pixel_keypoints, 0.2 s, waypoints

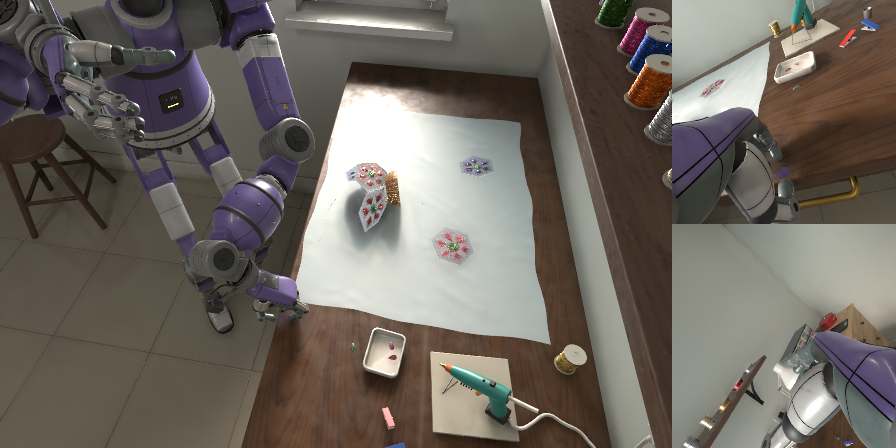R -213 -160 496, 99 11 3, -7 76 -65, 96, tips 15 -12 123, 21 106 124, 4 106 125, -13 107 122. L -113 203 925, 1 71 71, -100 7 -6, 13, tips 17 -27 106, 17 -67 107, 6 -43 74, -10 -40 66. Camera 1590, -1 -63 -78

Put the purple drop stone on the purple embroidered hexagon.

Rt500500500i500500500m500500500r500500500 L440590501440642501453641501t500500500i500500500m500500499r500500500
